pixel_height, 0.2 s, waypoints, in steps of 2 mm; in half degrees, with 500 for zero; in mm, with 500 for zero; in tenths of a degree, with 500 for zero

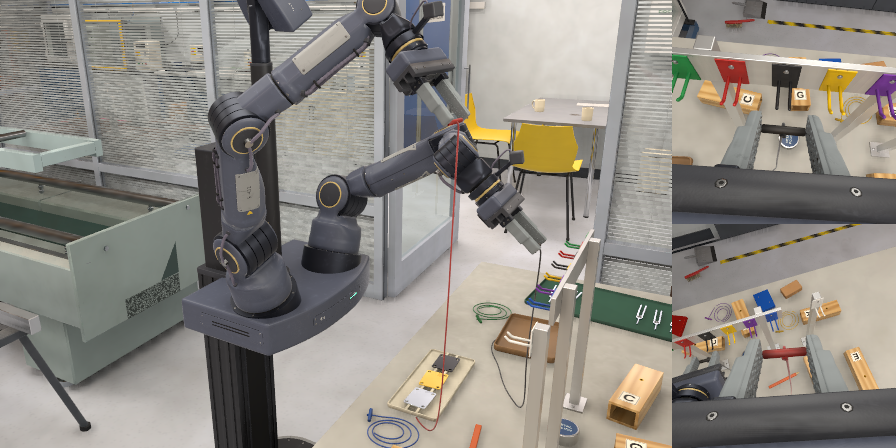R 187 181 1030, 51 71 -48, -69 0 -73, 39. L 373 445 1127, 64 67 -37, -50 0 -87, 39. Base. Camera 1634, -1 34 94, 100 2 0

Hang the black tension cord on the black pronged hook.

R452113727500500500461 L545248590500500500490 B500500500
